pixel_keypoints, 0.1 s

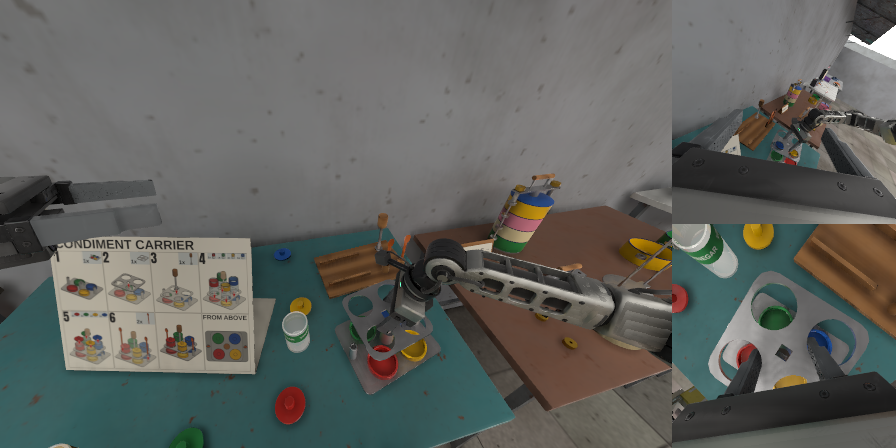R 115 205 515, -33 68 65, 33 -56 76, 62. L -216 -27 251, 78 -20 59, 62 33 -71, 110. Base. Camera 560, 0 -80 -60

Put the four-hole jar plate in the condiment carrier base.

R583603485551663493555622479 L129492500 B500500500
